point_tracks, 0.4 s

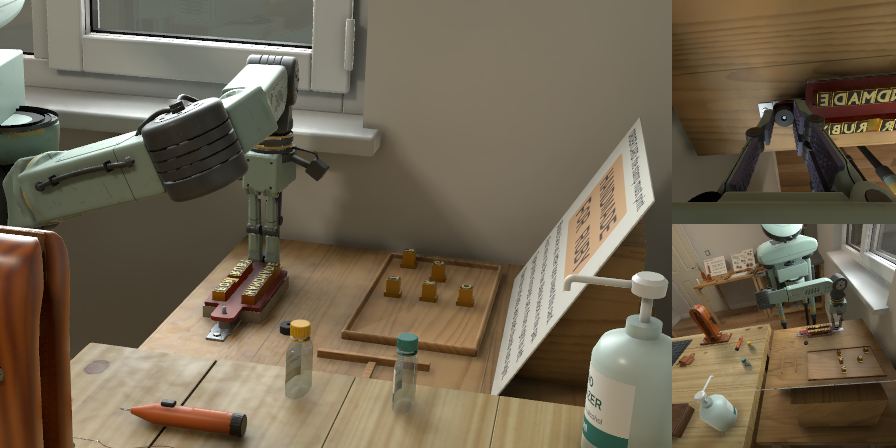R -98 33 1632, -4 95 31, -30 28 -91, 24. Base. Camera 585, 4 -95 -31
0: (269.2, 166.3, 1.595)
1: (272.9, 241.3, 1.652)
2: (262.1, 250.4, 1.612)
base: (0.000, 0.000, 0.000)

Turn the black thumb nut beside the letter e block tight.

0: (269.9, 166.4, 1.595)
1: (285.6, 244.3, 1.642)
2: (250.5, 247.7, 1.622)
